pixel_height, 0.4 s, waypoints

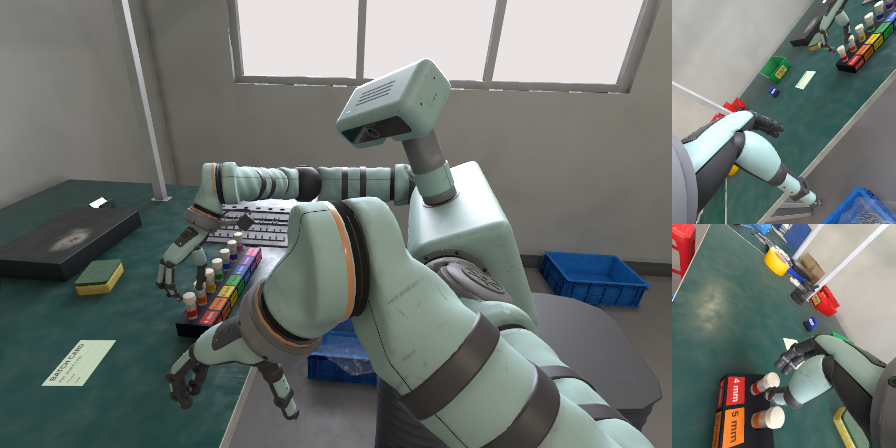R -263 402 543, 2 100 -5, -72 -2 -69, 27, tips 12 19 105, 20 59 106, 5 59 105. L -87 301 235, 0 100 0, 98 0 -20, 81, tips 13 10 103, 18 -89 104, 3 -90 105. Base. Camera 494, 1 44 90, 100 -1 0

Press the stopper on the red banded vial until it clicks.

R177291096508499496501t500499500i500501500m500500500 L238399193 B500500500
